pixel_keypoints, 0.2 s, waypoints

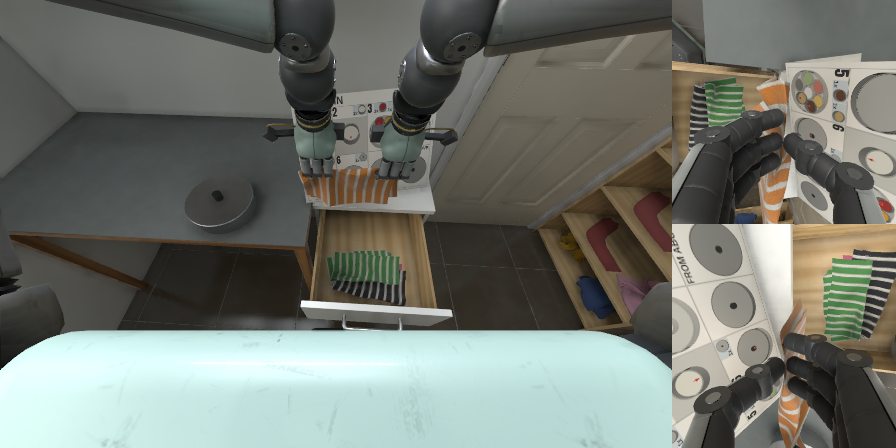R 121 -131 518, 0 28 96, -1 96 -28, 0, tips 0 -8 144, 23 9 147, 0 9 146, -23 9 147. L -39 -136 524, -1 30 95, 1 -95 30, 0, tips 0 8 144, 23 -9 146, 0 -8 145, -23 -10 146. Base. Head 0 58. Camera 1373, 0 -53 -85

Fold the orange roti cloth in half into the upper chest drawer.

R564363500550409500550420500t500502499i500500500m500493497r500500500 L476358501482406501481417501t500497499i500501500m500506497r500500499 B496465500 E501500
